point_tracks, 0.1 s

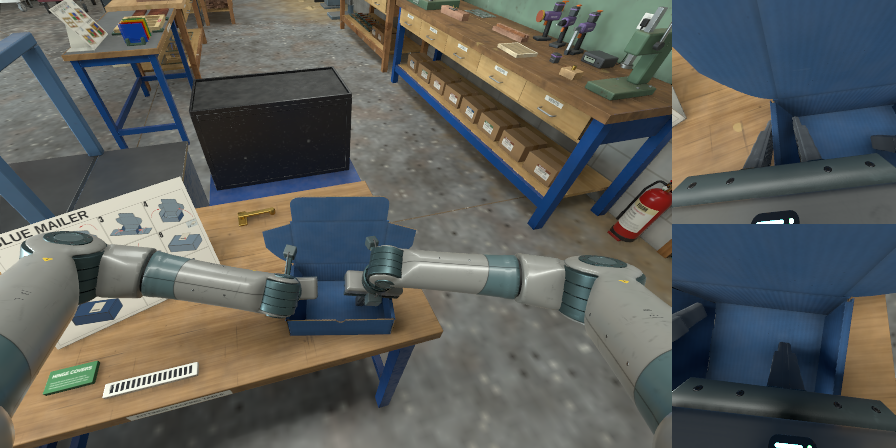R 65 208 841, -14 48 87, 99 9 11, 0. L -105 160 850, 1 9 100, 100 -3 -1, 32. Base. Head 0 46. Camera 767, 0 -69 -72
0: (369.5, 286.4, 0.737)
1: (355.4, 299.4, 0.840)
2: (362.6, 299.9, 0.842)
10: (289.7, 286.2, 0.731)
11: (306.2, 280.9, 0.850)
12: (287.2, 281.5, 0.851)
base: (0.000, 0.000, 0.000)
head: (0.001, 0.800)

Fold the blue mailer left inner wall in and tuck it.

0: (369.5, 287.7, 0.740)
1: (355.5, 300.5, 0.843)
2: (362.7, 300.9, 0.846)
10: (288.1, 292.4, 0.730)
11: (301.0, 281.3, 0.851)
12: (285.6, 281.2, 0.850)
